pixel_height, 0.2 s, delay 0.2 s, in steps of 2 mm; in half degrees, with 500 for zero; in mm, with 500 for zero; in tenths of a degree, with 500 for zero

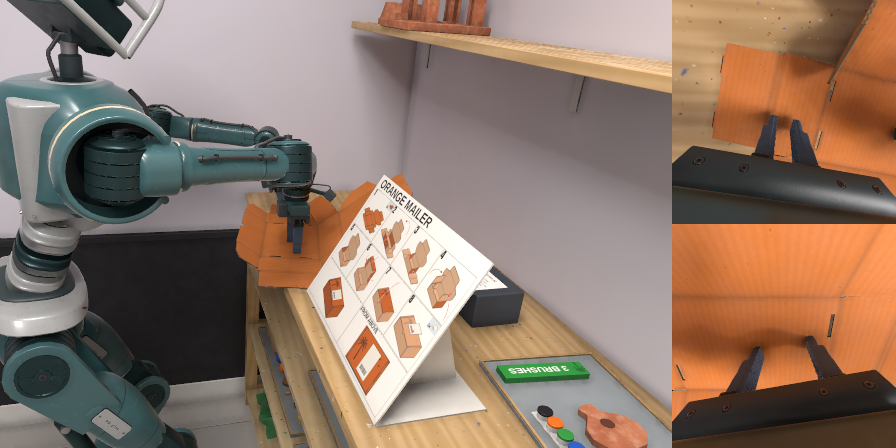R -63 573 1290, 1 100 0, 28 0 -96, 60. L -104 562 1501, 27 96 2, 5 0 -100, 19. Base. Camera 1408, 3 37 93, 100 -8 0

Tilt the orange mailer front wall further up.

R293240421500500500501 L283214414500499500500 B500500500
